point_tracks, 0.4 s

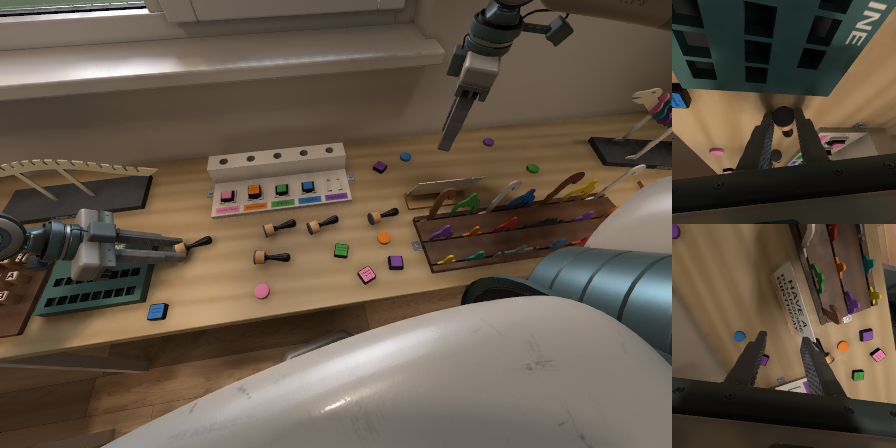R 233 -186 535, 1 53 85, -36 79 -49, 50. L -362 59 582, 56 16 81, -46 -76 47, 31. Base. Camera 547, 0 -53 -85
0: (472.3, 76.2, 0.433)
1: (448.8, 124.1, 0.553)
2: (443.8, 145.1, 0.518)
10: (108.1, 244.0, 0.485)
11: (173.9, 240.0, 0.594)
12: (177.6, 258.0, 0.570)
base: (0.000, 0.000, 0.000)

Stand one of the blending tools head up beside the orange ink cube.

0: (472.4, 76.2, 0.433)
1: (448.9, 124.1, 0.552)
2: (443.9, 145.1, 0.518)
10: (103.7, 239.3, 0.474)
11: (171.7, 238.2, 0.582)
12: (174.6, 253.8, 0.561)
